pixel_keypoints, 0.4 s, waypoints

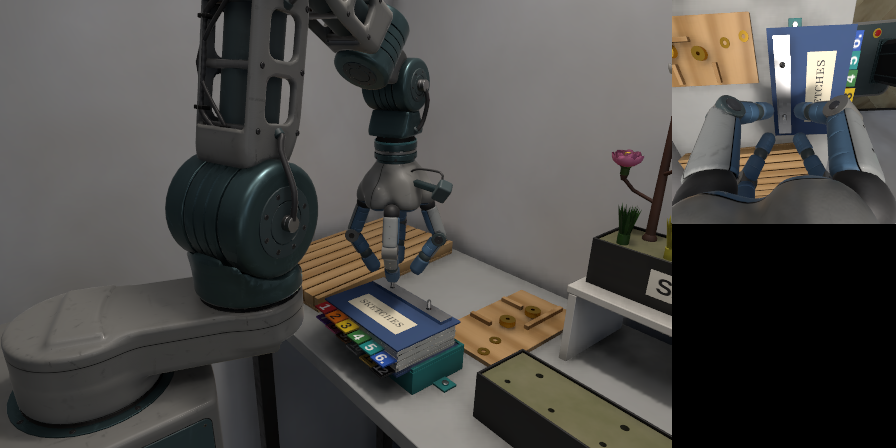R 90 58 783, 4 94 35, -98 -4 22, 44, tips 0 -32 157, 31 0 157, 0 32 157, -31 0 157. Base. Camera 471, -2 -93 -37

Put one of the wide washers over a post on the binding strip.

R559439495579558488537547507t500500500i501500500m500501500r499500500 B500500500
